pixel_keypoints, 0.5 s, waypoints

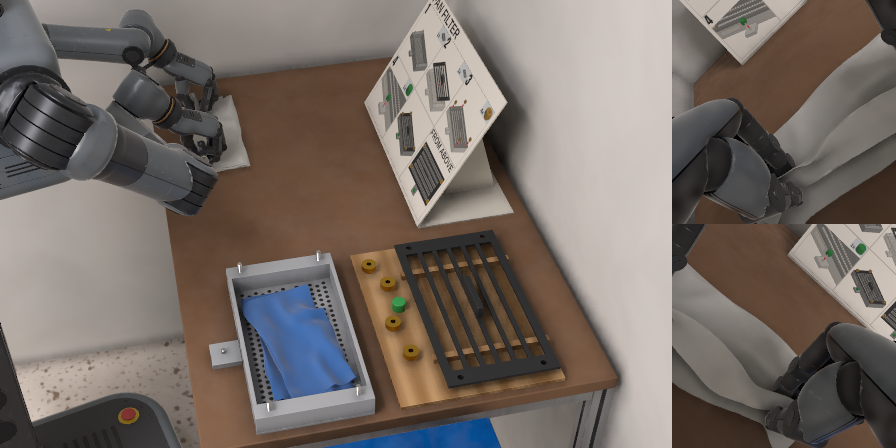R -264 -137 2111, 5 74 67, 96 -23 18, 2, tips 16 34 124, 24 52 125, 6 52 124, -13 41 62. L -292 -244 2234, 4 75 66, -100 7 -2, 1, tips 17 -34 124, 24 -52 125, 6 -52 125, -13 -48 121. Base. Camera 1307, -1 -75 -66

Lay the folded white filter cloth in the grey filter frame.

R385271474390348475397345475t502520493i499490496m500494497r500501496 L380207473382283474390282474t502480493i499512496m500505498r500500500 B500500500
